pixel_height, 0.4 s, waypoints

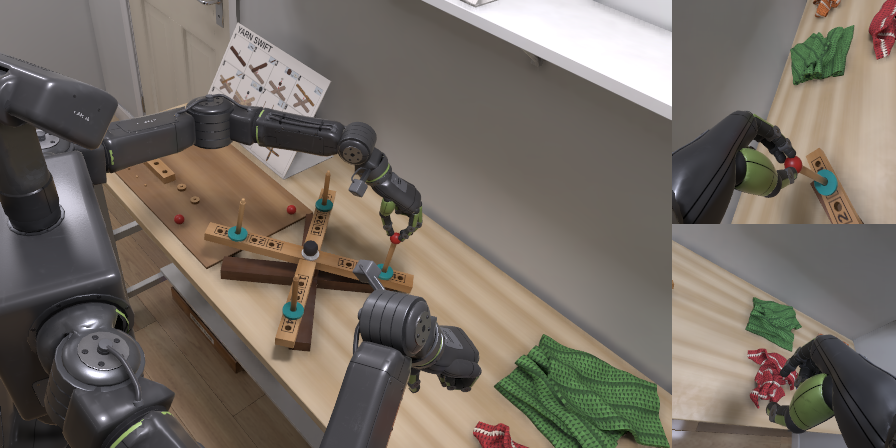R 201 703 457, -1 100 0, 91 1 42, 22, tips 15 21 124, 15 73 125, 7 44 74, -9 40 66, -21 39 59. L 204 822 886, 2 100 0, -98 2 17, 10, tips 14 -36 125, 24 -60 126, 7 -62 126, -10 -40 63, -21 -40 57. Base. Camera 1023, 6 67 74, 100 -9 0

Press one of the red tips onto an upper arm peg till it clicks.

R430377319500500500499t501500500i500500500m500500500r500500500l500500499 L393230202500500503490t501496499i499503499m499503499r500500500l500500500 B500500500
